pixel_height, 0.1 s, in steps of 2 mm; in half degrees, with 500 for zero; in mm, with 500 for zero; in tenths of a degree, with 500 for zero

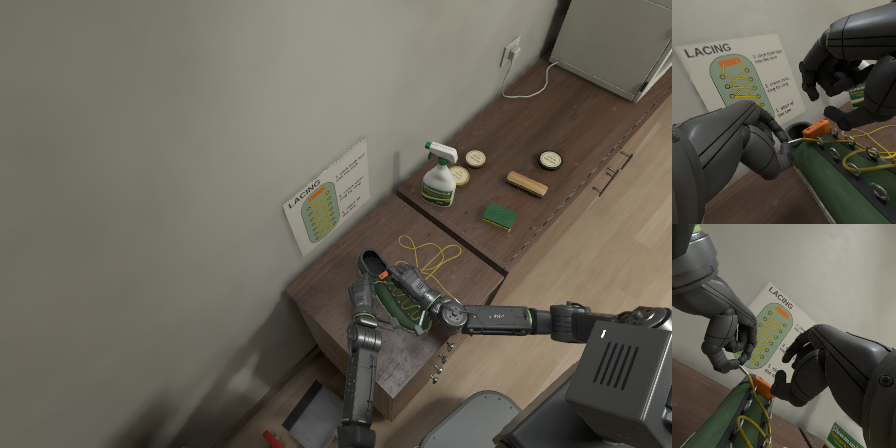R 33 1147 491, -59 57 57, -35 -82 45, 5, tips 14 27 90, 15 52 91, 6 36 62, -8 34 55, -18 33 50. L -21 1180 484, 22 76 61, 30 54 -79, 0, tips 15 -32 90, 16 -44 91, 5 -37 57, -8 -35 51, -18 -34 46. Base. Camera 1295, -9 86 50, 99 10 0

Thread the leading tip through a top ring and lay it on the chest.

R388274072488489510501t500500500i500500500m500500500r500500500l500500499 L369283060490487499500t500498499i500501499m500500501r500500500l500500500 B500500500
